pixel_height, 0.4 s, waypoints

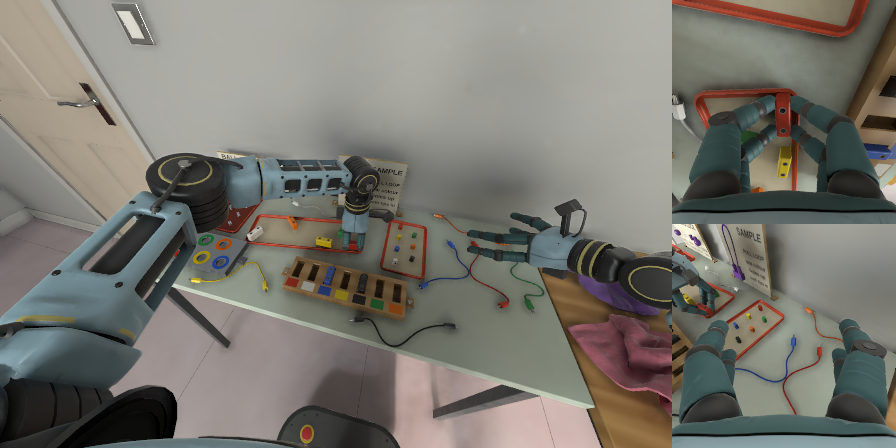R 351 362 332, -37 47 80, 91 0 41, 112, tips 19 -66 131, 19 66 131, -19 66 131, -19 -66 131. L 50 488 408, 0 100 0, -16 0 -99, 11, tips 19 12 131, 19 -15 131, -19 -14 131, -19 13 131. Base. Camera 515, 0 71 70, 100 0 0

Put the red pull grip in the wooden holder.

R495232153t500500500i500500500m500500500r500500500 L353236054500500500489t500490495i500517492m500515493r500485493 B500500500
